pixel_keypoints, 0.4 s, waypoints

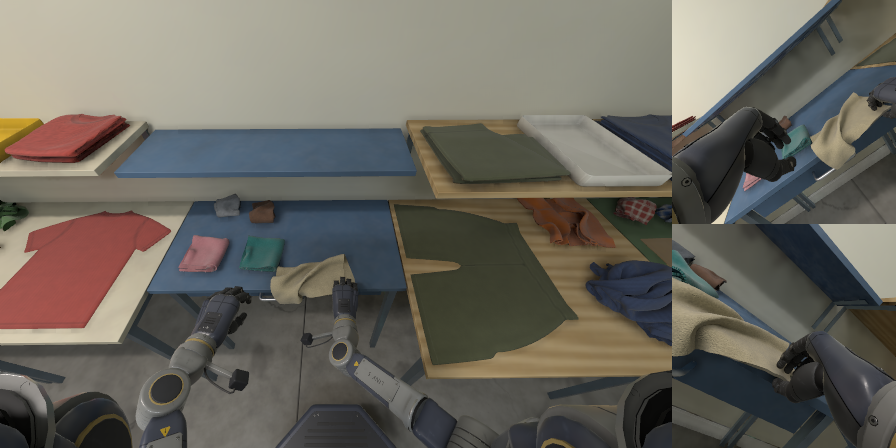R 10 221 819, 0 3 100, 0 -100 3, 16, tips 15 33 125, 21 64 126, 4 63 126, -12 63 122, -27 66 109. L -226 208 611, 7 21 98, -12 97 -20, 20, tips 15 -29 125, 21 -64 125, 4 -64 125, -13 -65 122, -28 -67 109. Base. Head 0 48. Camera 1566, 0 -67 -74

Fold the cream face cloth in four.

R503610499502600499502591499t500508499i500490499m500491499r500492500l500491500 L382636500t500501500i500500500m500499501r500500500l500500500 E500501
